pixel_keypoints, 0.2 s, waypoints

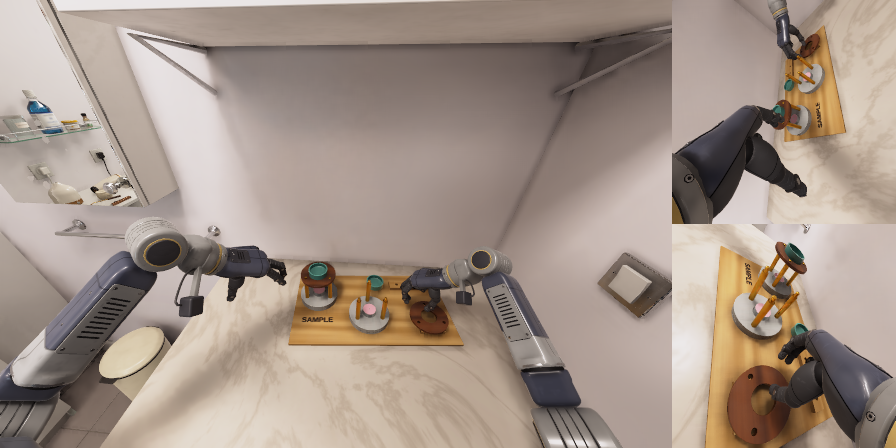R 241 233 662, -2 84 54, -83 -32 45, 42, tips 15 19 124, 23 75 125, 7 75 125, -10 40 66, -21 39 59. L -184 149 524, -10 67 74, -90 26 -36, 96, tips 15 12 123, 23 -106 124, 6 -106 125, -10 -40 66, -21 -39 60. Base. Camera 609, 0 -85 -53

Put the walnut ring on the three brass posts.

R590577509592627506569611511t500500500i500500500m500499499r500500499l500500500 L412551500t500500500i500500500m500500500r500500500l500500500 B500500500
